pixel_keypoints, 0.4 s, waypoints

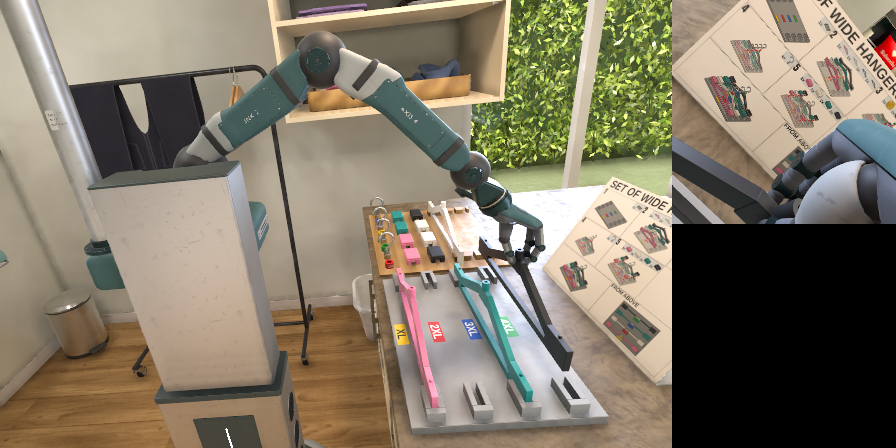R 399 75 814, 10 94 32, 100 -9 -5, 8, tips 16 35 125, 22 57 126, 4 58 126. Base. Camera 603, -10 -91 -39

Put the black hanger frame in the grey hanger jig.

R687489480681569477690569478t501509497i499494498m500496499 B500500500
